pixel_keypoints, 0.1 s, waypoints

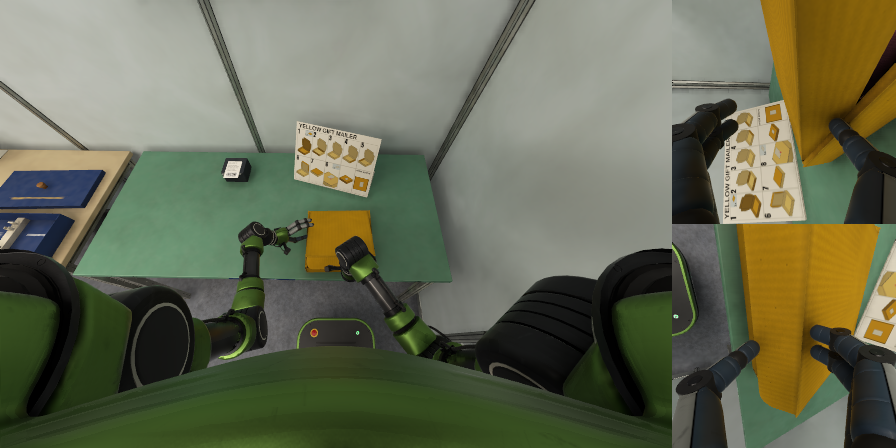R 40 145 869, -6 -3 100, -11 -99 -4, 52, tips 0 -34 146, 12 34 147, -12 35 147. L -124 27 962, 87 -23 43, -25 55 80, 95, tips 0 56 146, 12 -55 147, -12 -55 147. Base. Head 0 62. Camera 993, 0 -47 -88

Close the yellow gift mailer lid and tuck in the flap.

R505563502503565501501542502t500501500i500499500m500499500 L443519503469520508472496498t500501500i500499500m500500500 B499500500 E503500
